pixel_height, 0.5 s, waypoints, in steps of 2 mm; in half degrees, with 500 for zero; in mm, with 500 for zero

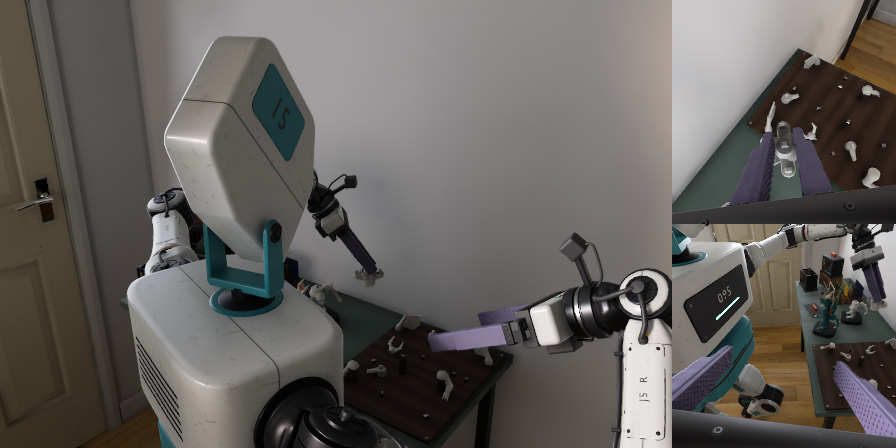R 182 461 739, -70 48 53, 67 18 72, 128. L 73 600 1251, 58 82 -2, 4 -6 -100, 24. Camera 1533, 0 37 93, 100 1 0

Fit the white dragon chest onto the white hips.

R464330536 L336255465499565500476
